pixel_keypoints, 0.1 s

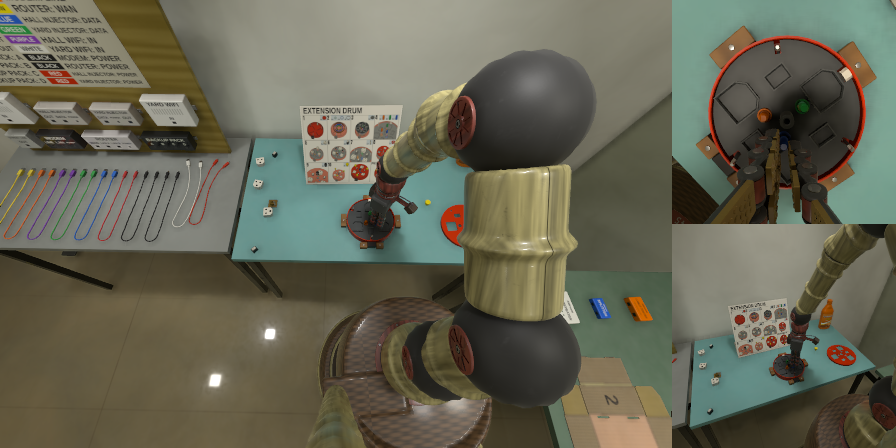R 142 -12 914, 0 45 89, 59 -72 37, 7. Base. Camera 860, 0 -45 -89

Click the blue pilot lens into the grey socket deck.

R547467506540498507542492503
